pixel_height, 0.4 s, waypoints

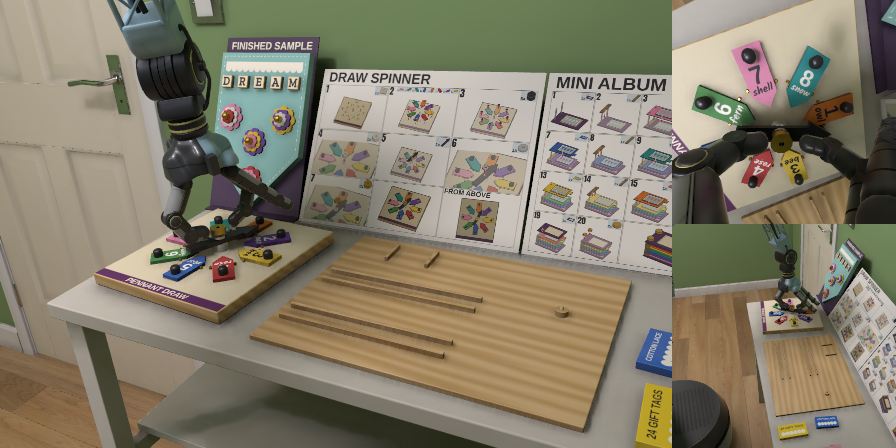R -234 436 1004, 10 99 7, 82 -12 57, 37, tips 0 -31 158, 30 123 159, 0 29 160, -30 120 161. Camera 495, -3 40 92, 100 8 0

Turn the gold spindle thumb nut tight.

R218229058500401500499t500500500i500502498m500500500r500506495
